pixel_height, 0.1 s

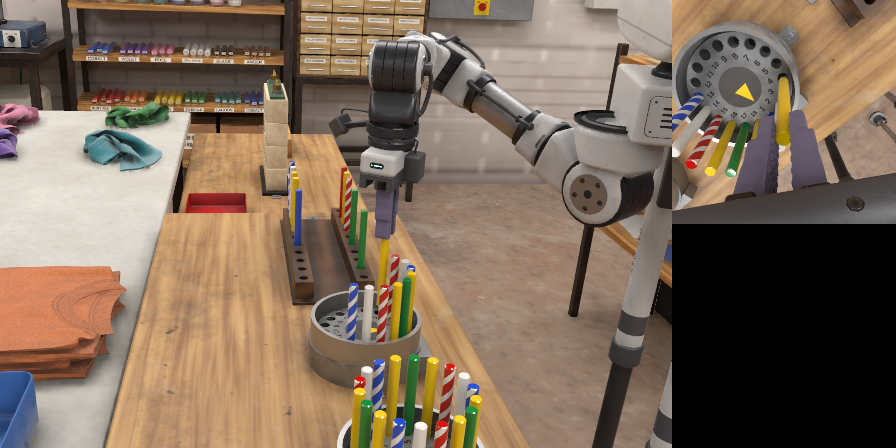R 86 375 931, 0 100 1, 38 -1 92, 11. Base. Camera 555, 2 37 93, 100 -4 0

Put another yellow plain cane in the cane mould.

R383234168500500500489 B500500500
